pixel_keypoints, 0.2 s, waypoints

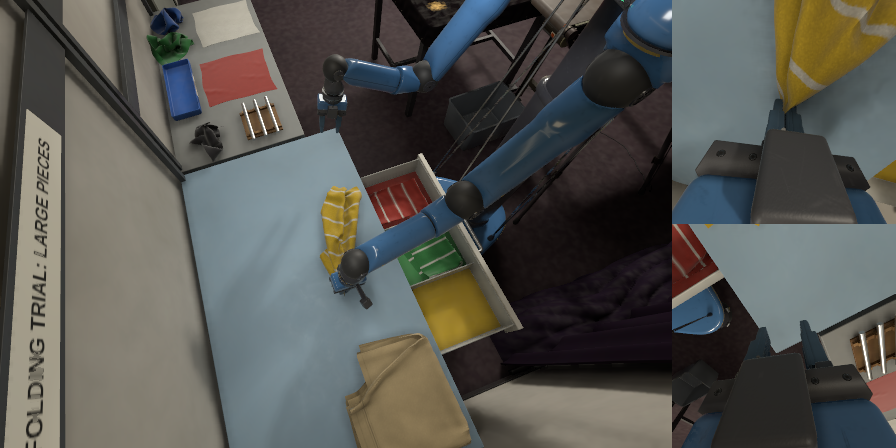R -23 -342 1127, -9 53 84, -99 1 -12, 45. L 22 204 1001, -12 46 88, 93 -25 26, 6. Base. Camera 1826, -4 -41 -91

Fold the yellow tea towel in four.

R495312500502356500484355500 L512577499509594498503596501 B499501500
